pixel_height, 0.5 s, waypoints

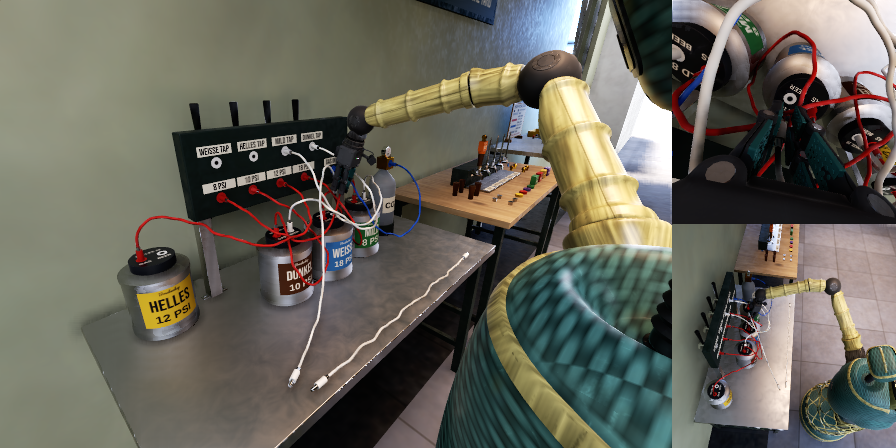R 15 321 1071, -27 95 14, -49 -1 -87, 14. Base. Camera 638, 0 39 92, 100 0 0

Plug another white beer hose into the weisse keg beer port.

R339186316500500500486 B500500500
